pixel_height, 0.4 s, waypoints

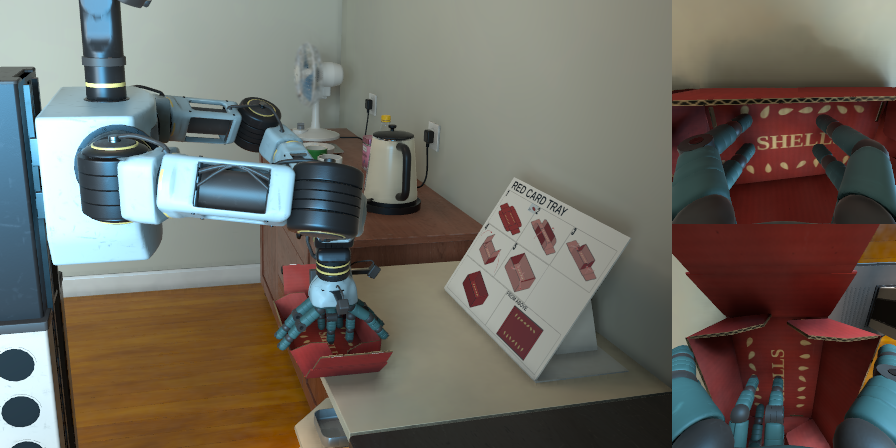R 9 606 1161, 2 100 7, -97 3 -22, 112, tips 18 -92 115, 19 94 113, -19 93 114, -19 -94 113. L 14 635 1264, 3 99 -14, 22 -14 -96, 66, tips 19 41 131, 19 -41 131, -19 -41 131, -19 41 131. Base. Camera 658, 1 31 95, 100 -3 0

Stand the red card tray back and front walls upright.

R337340049500500504500t501495495i500500499m500501499r500499499 L334332016497500499502t500500500i500497500m500500501r500500500 B500500500
